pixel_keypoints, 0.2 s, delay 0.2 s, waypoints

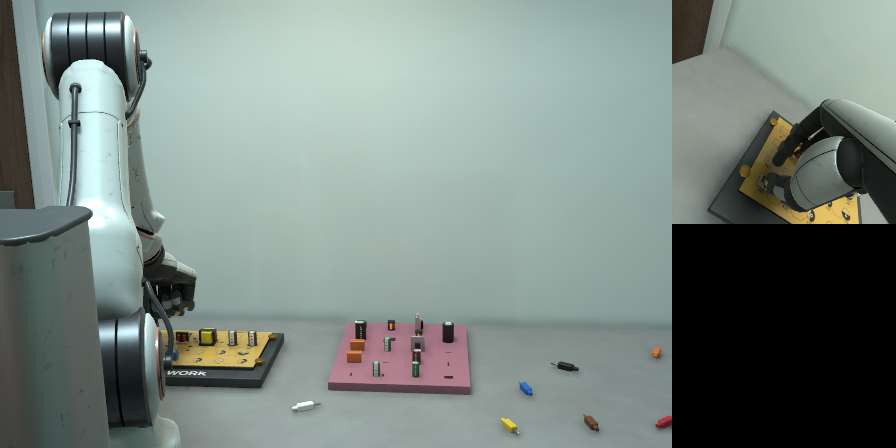R -336 211 1481, 0 97 26, 8 -26 96, 0, tips 29 51 176, 30 86 178, 8 57 91, -14 53 83, -30 54 77. Base. Camera 593, -3 -97 -23

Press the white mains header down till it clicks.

R316592503316691493323677510t498472504i500500500m500500500r499499501l501500500 B500500500
